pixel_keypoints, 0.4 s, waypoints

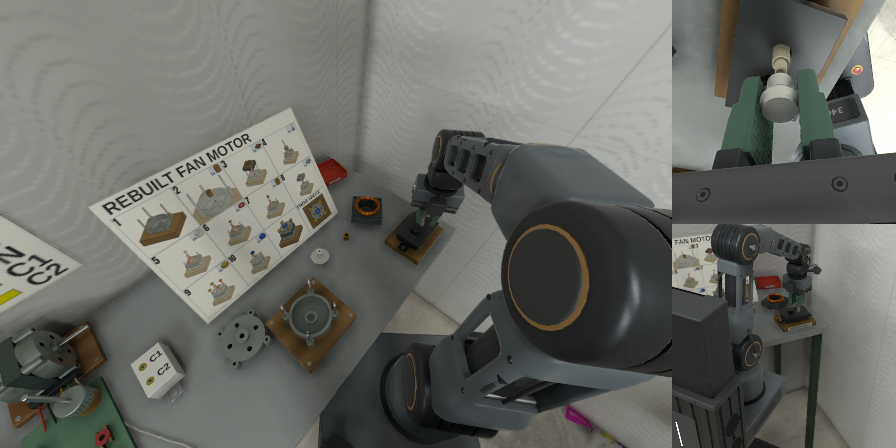R 218 -21 595, 1 59 81, 97 19 -15, 20. Base. Camera 551, 0 -62 -79

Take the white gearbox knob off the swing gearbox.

R548468505536515502544520502 B500500500
